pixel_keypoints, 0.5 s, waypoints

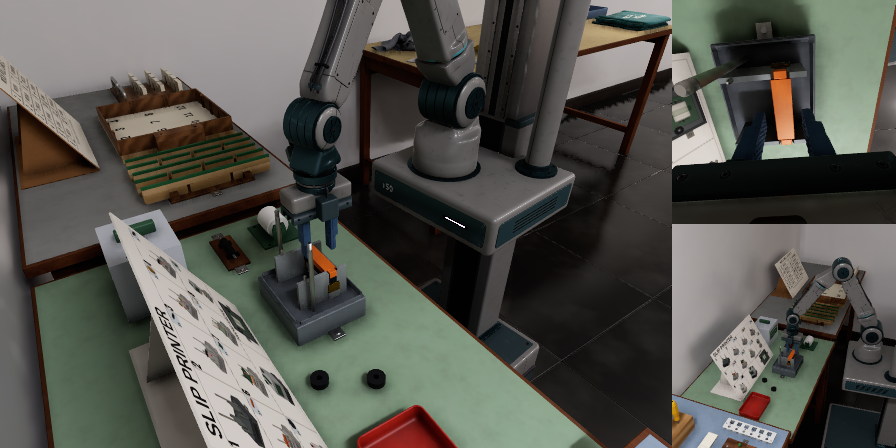R -30 38 818, 2 84 55, 85 -31 44, 38. Base. Camera 610, -2 -83 -55

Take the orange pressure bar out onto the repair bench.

R479460517468555516496539515 B500500500
